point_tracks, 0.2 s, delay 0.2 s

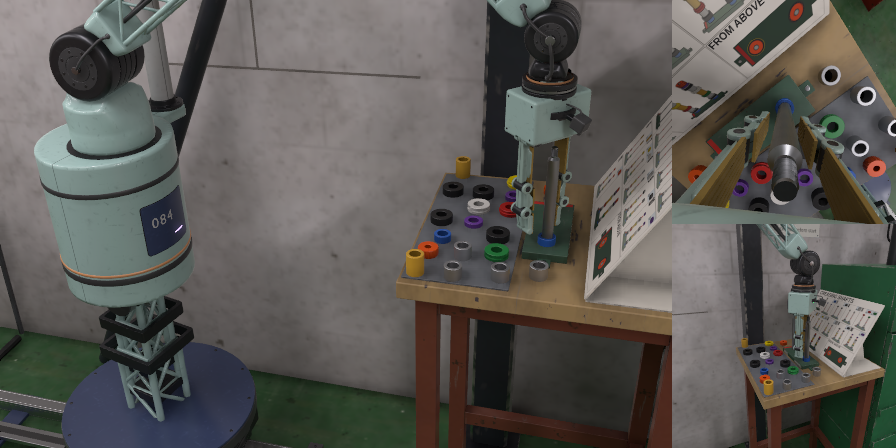R 370 -17 1470, 6 87 49, -90 26 -36, 49. Base. Camera 1653, -5 -87 -49
0: (542.9, 153.4, 1.411)
1: (553.3, 208.6, 1.483)
2: (523.0, 218.4, 1.458)
base: (0.000, 0.000, 0.000)

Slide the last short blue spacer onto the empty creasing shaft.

0: (494.6, 138.8, 1.426)
1: (508.8, 195.5, 1.493)
2: (474.4, 202.2, 1.477)
